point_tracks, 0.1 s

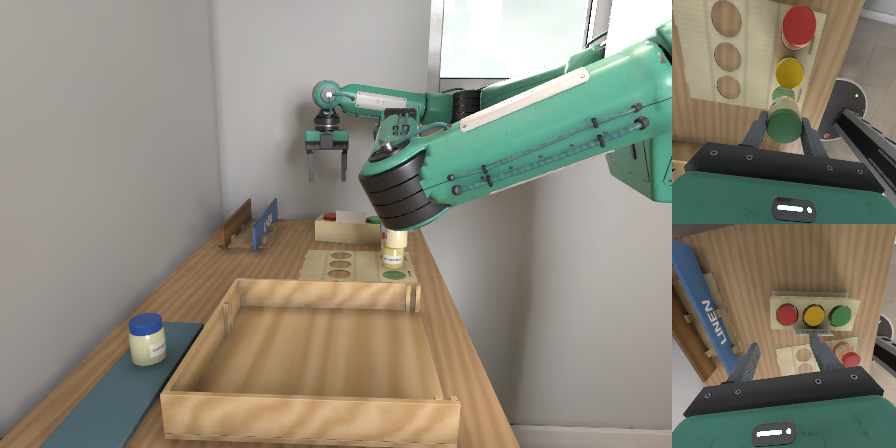R -22 -125 1238, 1 96 28, 100 1 -4, 73. L 129 4 996, 0 96 27, 100 1 -5, 47. Base. Camera 390, 1 -96 -27
0: (326.1, 129.3, 1.205)
1: (309.0, 175.5, 1.240)
2: (344.2, 175.6, 1.236)
10: (397.5, 168.8, 0.964)
11: (411.4, 225.1, 0.995)
12: (379.9, 224.8, 0.998)
base: (0.000, 0.000, 0.000)

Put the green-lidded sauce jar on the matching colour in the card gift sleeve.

10: (396.8, 179.6, 0.968)
11: (408.7, 235.3, 0.999)
12: (381.4, 235.0, 1.002)
